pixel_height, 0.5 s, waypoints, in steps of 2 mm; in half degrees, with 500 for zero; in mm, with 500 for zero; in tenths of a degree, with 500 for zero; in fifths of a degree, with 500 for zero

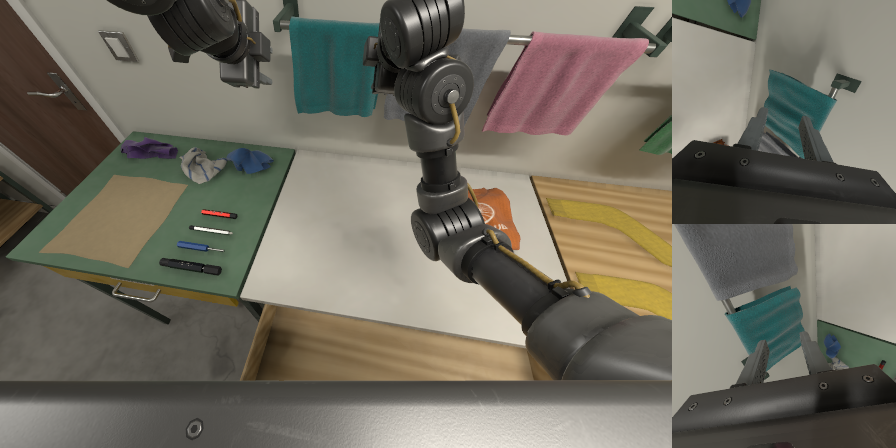R 84 239 535, -7 61 79, -8 79 -61, 44. L -138 235 549, 17 61 77, 8 -79 61, 44. Base. Head 0 54. Camera 1557, 0 81 58, 100 0 0

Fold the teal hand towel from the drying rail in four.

R375019676502503502500 L296014677501504500500 B500500500
